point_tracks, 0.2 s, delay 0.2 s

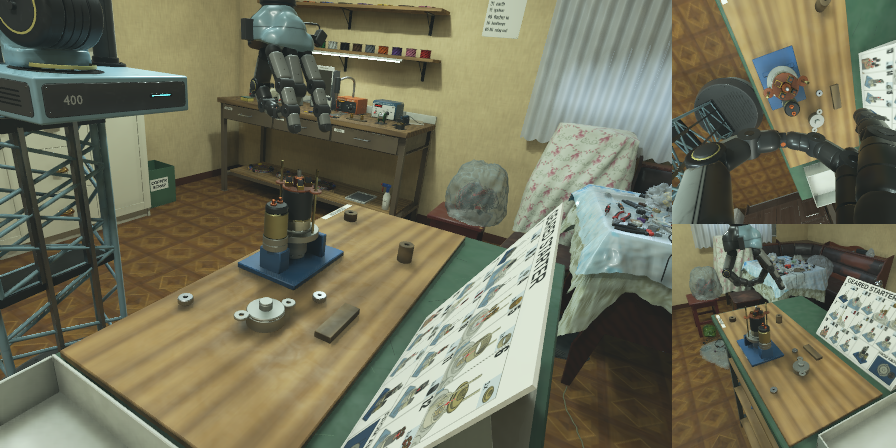R -104 -193 734, -4 94 33, 62 28 -73, 4, tips 0 -16 157, 30 99 175, 0 11 159, -30 99 175. Base. Camera 426, 10 -92 -38
0: (277.0, 42.5, 0.695)
1: (273.8, 114.7, 0.742)
2: (280.7, 115.8, 0.725)
3: (0.000, -0.016, 0.157)
4: (0.030, 0.099, 0.175)
5: (0.000, 0.011, 0.159)
6: (-0.030, 0.099, 0.175)
base: (0.000, 0.000, 0.000)

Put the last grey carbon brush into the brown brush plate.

0: (289.8, 50.4, 0.713)
1: (286.4, 120.5, 0.760)
2: (285.7, 121.3, 0.741)
3: (0.000, -0.010, 0.154)
5: (0.000, 0.001, 0.154)
